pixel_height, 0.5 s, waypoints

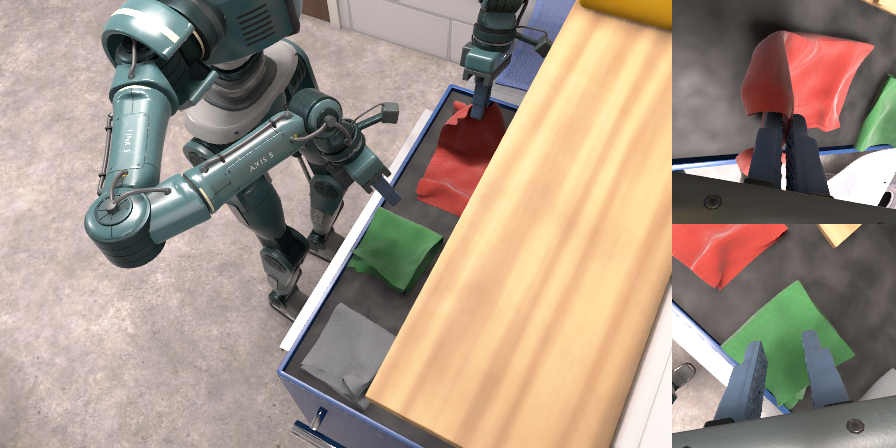R -20 890 575, 44 89 -9, 45 -31 -84, 29. L 150 919 753, -15 91 -38, -47 -40 -79, 6. Base. Camera 1417, -10 86 50, 99 12 0

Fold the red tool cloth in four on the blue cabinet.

R382194528502505500500 L476112499504500498499 B500500500
